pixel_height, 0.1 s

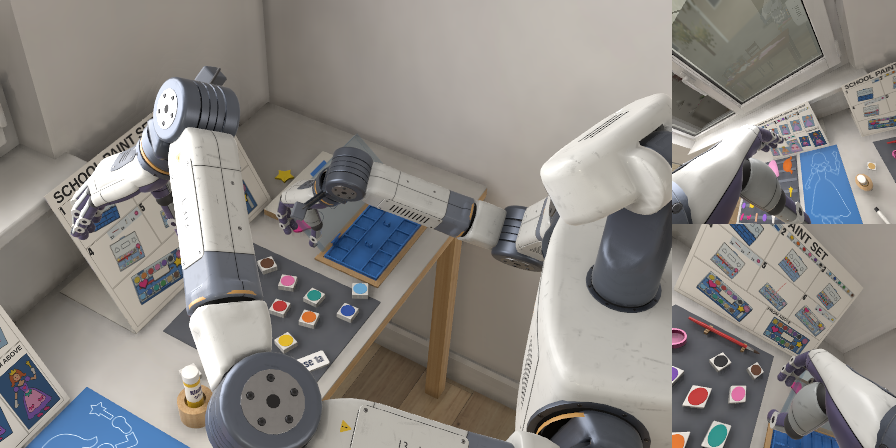R -75 1206 1234, 0 100 0, -73 0 68, 42, tips 15 18 124, 23 75 126, 6 75 125, -10 40 66, -22 39 60. L -252 792 828, 0 100 0, 98 0 -21, 96, tips 15 12 123, 21 -106 124, 4 -106 125, -13 -107 122, -28 -104 102. Base. Camera 1310, -1 69 72, 100 1 0

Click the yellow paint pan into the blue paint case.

R296257093499505500501t500500500i500500500m500500500r500500500l500500500 L136223518 B500500500
